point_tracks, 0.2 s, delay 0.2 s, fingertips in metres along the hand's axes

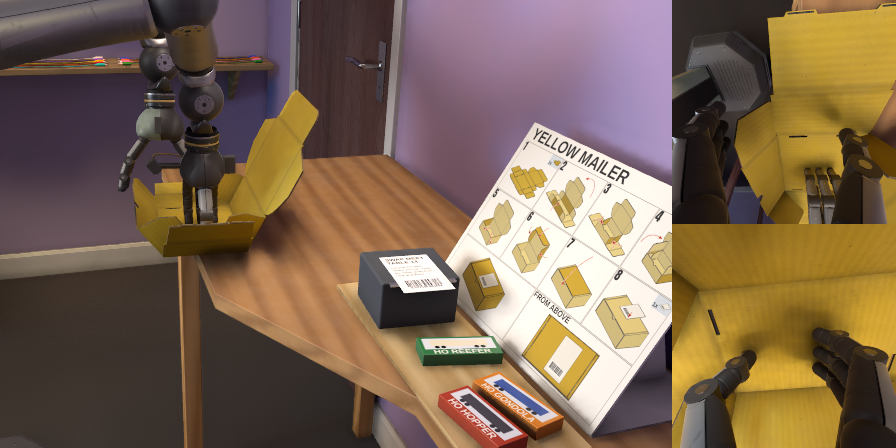R -240 3 1394, -5 92 39, -25 -39 89, 66, tips 0 -42 145, 23 40 147, 0 41 147, -23 41 147. L -349 -83 1534, -2 98 18, 99 0 14, 126, tips 0 75 145, 23 -73 147, 0 -73 147, -23 -73 147. Base. Camera 1386, 5 -92 -38
0: (201.3, 161.9, 1.348)
1: (205.0, 234.3, 1.356)
2: (200.2, 215.9, 1.432)
3 thumb: (0.000, -0.042, 0.145)
4 index: (0.023, 0.040, 0.147)
5 middle: (0.000, 0.041, 0.147)
6 ring: (-0.023, 0.041, 0.147)
10: (159.2, 120.7, 1.513)
11: (197.4, 181.4, 1.545)
12: (122.6, 181.1, 1.524)
13 thumb: (0.000, 0.075, 0.145)
14 index: (0.023, -0.073, 0.147)
15 middle: (0.000, -0.073, 0.147)
16 ring: (-0.023, -0.073, 0.147)
base: (0.000, 0.000, 0.000)

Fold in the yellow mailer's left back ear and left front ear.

0: (201.7, 167.6, 1.353)
1: (205.5, 240.8, 1.356)
2: (200.3, 220.8, 1.440)
3 thumb: (0.000, -0.045, 0.145)
4 index: (0.023, 0.044, 0.147)
5 middle: (0.000, 0.047, 0.148)
6 ring: (-0.023, 0.047, 0.147)
10: (173.0, 120.4, 1.520)
11: (208.9, 180.9, 1.552)
12: (138.3, 180.4, 1.532)
13 thumb: (0.000, 0.066, 0.146)
14 index: (0.023, -0.068, 0.147)
15 middle: (0.000, -0.069, 0.147)
16 ring: (-0.023, -0.067, 0.147)
